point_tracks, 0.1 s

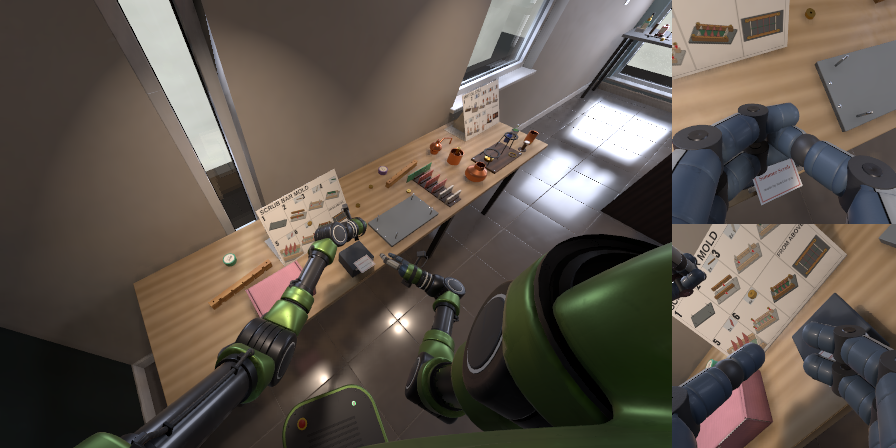R 189 124 942, -55 -36 75, 73 24 65, 24, tips 0 -21 145, 12 20 147, -12 20 147. L 64 10 965, 5 -3 100, 96 -28 -6, 0, tips 0 -2 141, 12 0 143, -12 2 143. Base. Camera 1056, 0 -62 -79
0: (411.3, 272.9, 0.852)
1: (382.5, 255.6, 0.928)
2: (389.6, 257.4, 0.957)
3: (0.000, -0.021, 0.145)
4: (0.012, 0.020, 0.147)
5: (-0.012, 0.020, 0.147)
10: (352.5, 227.1, 0.845)
11: (354.6, 224.9, 0.964)
12: (349.5, 226.4, 0.965)
13: (0.000, -0.002, 0.141)
14: (0.012, 0.000, 0.143)
15: (-0.012, 0.002, 0.143)
base: (0.000, 0.000, 0.000)

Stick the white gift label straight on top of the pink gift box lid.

0: (411.5, 272.4, 0.855)
1: (382.6, 255.2, 0.931)
2: (389.7, 257.0, 0.960)
3: (0.000, -0.022, 0.145)
4: (0.012, 0.020, 0.146)
10: (352.8, 226.6, 0.848)
11: (354.8, 224.6, 0.968)
12: (349.7, 226.1, 0.969)
13: (0.000, -0.023, 0.126)
14: (0.012, 0.019, 0.132)
15: (-0.012, 0.021, 0.131)
base: (0.000, 0.001, -0.004)
